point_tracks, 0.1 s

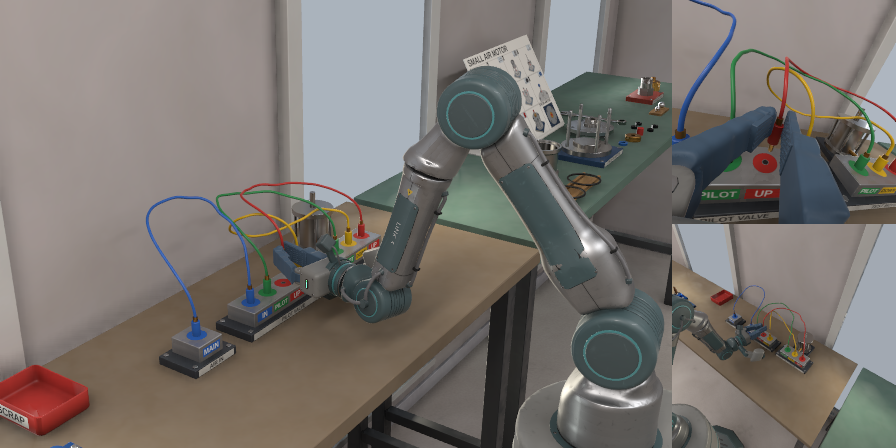R -93 52 1692, -69 -29 67, 73 -27 63, 12. Camera 1664, 0 -92 -39
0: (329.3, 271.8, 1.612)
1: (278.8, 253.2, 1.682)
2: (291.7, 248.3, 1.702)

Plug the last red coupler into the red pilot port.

0: (329.3, 272.9, 1.613)
1: (279.8, 253.9, 1.684)
2: (290.8, 249.7, 1.701)
